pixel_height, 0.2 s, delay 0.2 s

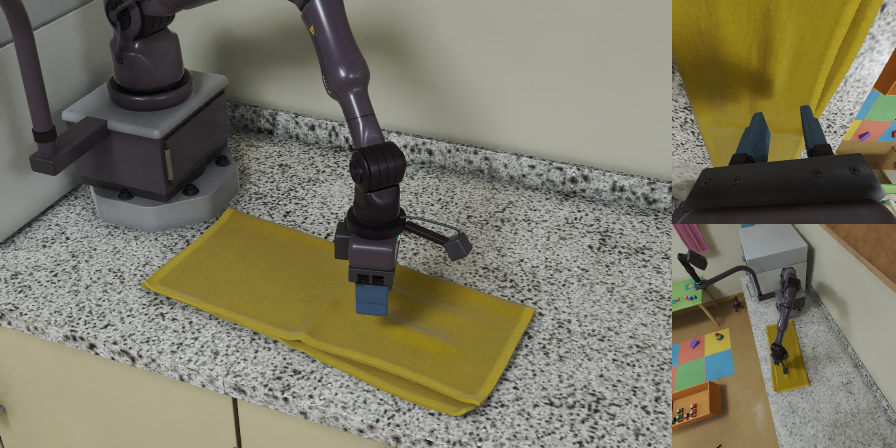R 41 674 851, -1 100 0, -15 0 -99, 40. Camera 750, -1 56 83, 100 1 0

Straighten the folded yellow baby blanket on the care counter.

R412337058499539497500
